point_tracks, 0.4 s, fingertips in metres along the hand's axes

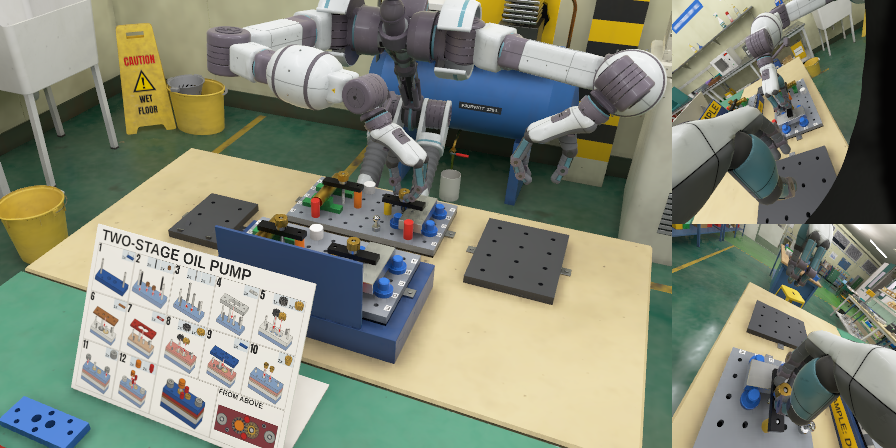R 167 -79 1531, 0 83 55, 73 37 -57, 14, tips 19 37 152, 34 69 154, 9 73 154. L 448 -108 1390, 1 83 56, 98 9 -16, 40, tips 21 -28 153, 33 -88 155, 9 -88 155. Base. Camera 877, -1 -83 -55
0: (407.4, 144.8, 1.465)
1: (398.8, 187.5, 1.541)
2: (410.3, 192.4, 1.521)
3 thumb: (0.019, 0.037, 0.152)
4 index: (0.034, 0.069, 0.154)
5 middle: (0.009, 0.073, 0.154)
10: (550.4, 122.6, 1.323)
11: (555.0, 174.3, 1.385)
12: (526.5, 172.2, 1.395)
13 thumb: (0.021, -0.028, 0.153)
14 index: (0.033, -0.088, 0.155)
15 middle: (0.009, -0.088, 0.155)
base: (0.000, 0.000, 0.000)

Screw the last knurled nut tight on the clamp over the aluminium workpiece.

0: (406.9, 144.8, 1.464)
1: (402.0, 188.1, 1.538)
2: (405.6, 192.1, 1.522)
3 thumb: (0.025, 0.065, 0.142)
4 index: (0.030, 0.053, 0.148)
5 middle: (0.008, 0.057, 0.147)
10: (550.0, 122.8, 1.323)
11: (554.8, 174.5, 1.385)
12: (526.2, 172.3, 1.395)
13 thumb: (0.022, -0.027, 0.153)
